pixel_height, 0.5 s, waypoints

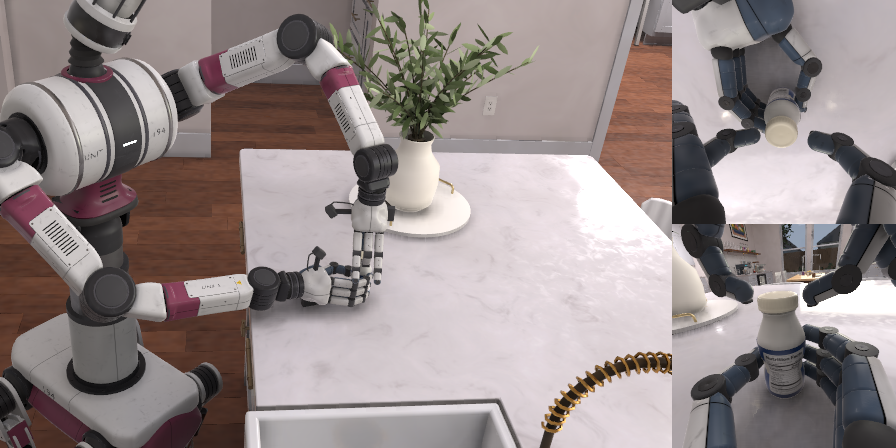R 135 988 1460, 91 9 40, 40 0 -92, 33, tips 0 -27 144, 23 26 147, 0 24 146, -23 25 147. L 140 932 1465, 0 100 0, -1 0 100, 46, tips 0 33 129, 23 -100 132, 0 -31 130, -23 -99 133. Camera 1032, 4 50 86, 100 -8 0

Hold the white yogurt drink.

R358278045500501500486t500526490i500483495m500485496r500484496 L363252108500500500501t500500500i500498497m500500500r500497497
